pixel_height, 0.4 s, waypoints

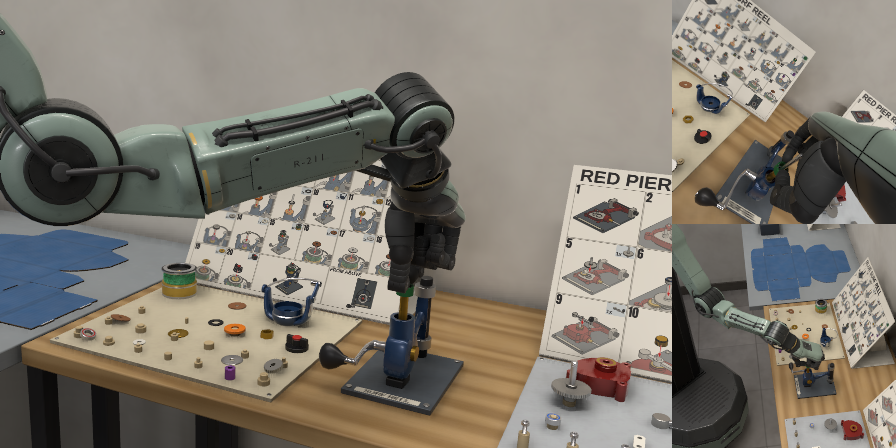R 105 308 880, -4 100 0, 41 1 91, 6, tips 22 38 129, 24 72 131, 8 54 78, -13 50 69. Base. Camera 440, 1 25 97, 100 -5 0

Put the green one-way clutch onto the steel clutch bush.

R405306107500500500494t500505498i500497499m500500501r500500501 B500500500
